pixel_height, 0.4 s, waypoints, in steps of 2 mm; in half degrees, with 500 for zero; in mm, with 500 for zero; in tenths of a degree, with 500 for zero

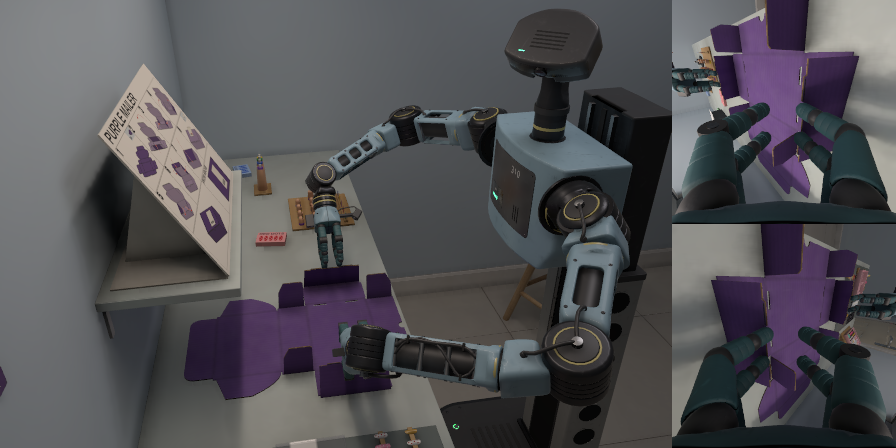R -37 770 1193, 11 67 -73, 9 -74 -66, 25, tips 18 -18 130, 19 23 131, -19 23 131, -19 -25 131. L 7 769 863, -10 67 73, 9 74 -66, 26, tips 19 20 131, 19 -23 131, -19 -23 131, -19 20 131. Base. Camera 1620, -2 49 87, 100 4 0

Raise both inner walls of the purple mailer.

R329249425525500504510t500491502i500500500m500500500r500503500 L357367425474500497509t500509502i500499500m500499500r500509502 B500500500
